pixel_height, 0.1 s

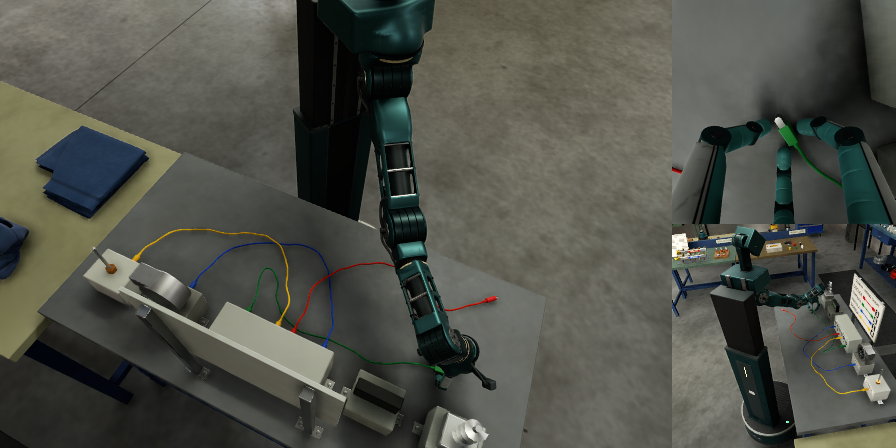R 306 1016 261, 0 100 0, -97 0 -23, 36, tips 0 -26 152, 23 13 152, -22 13 152. Base. Camera 1032, 4 83 55, 100 -5 0

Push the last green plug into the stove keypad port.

R440366014500500500493t500505500i496498500m504498500 B500500500
